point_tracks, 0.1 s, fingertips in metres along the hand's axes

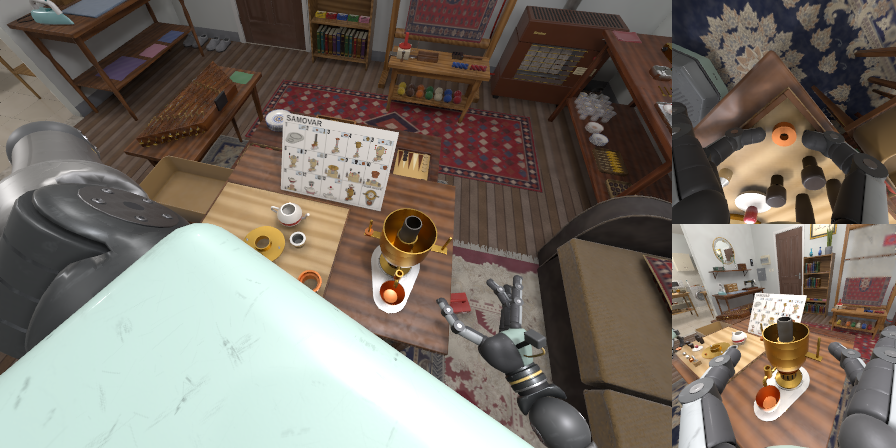R 283 152 566, -33 -75 57, 94 -29 17, 103, tips 0 -61 145, 23 102 130, 0 60 147, -23 102 129. L -524 123 940, 1 53 85, -50 -73 46, 37, tips 0 28 128, 23 -102 130, 0 -27 131, -23 -103 129. Base. Head 35 58. Camera 871, 0 -53 -85
0: (508.1, 352.7, 0.498)
1: (442.9, 304.5, 0.555)
2: (492.7, 285.0, 0.577)
3 thumb: (0.000, -0.061, 0.145)
4 index: (0.023, 0.102, 0.130)
5 middle: (0.000, 0.060, 0.147)
6 ring: (-0.023, 0.102, 0.129)
10: (168.0, 241.9, 0.838)
11: (184.5, 251.5, 0.953)
12: (188.3, 264.4, 0.927)
13 thumb: (0.000, 0.028, 0.128)
14 index: (0.023, -0.102, 0.130)
15 middle: (0.000, -0.027, 0.131)
16 ring: (-0.023, -0.103, 0.129)
base: (0.000, 0.000, 0.000)
head: (0.610, 1.013)

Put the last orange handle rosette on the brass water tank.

0: (508.1, 352.6, 0.498)
1: (442.8, 304.4, 0.556)
2: (492.7, 284.9, 0.577)
5 middle: (0.000, 0.060, 0.146)
6 ring: (-0.023, 0.103, 0.129)
10: (168.5, 242.1, 0.840)
11: (185.0, 252.0, 0.955)
12: (188.7, 264.6, 0.928)
13 thumb: (0.000, 0.027, 0.129)
15 middle: (0.000, -0.026, 0.131)
16 ring: (-0.023, -0.103, 0.128)
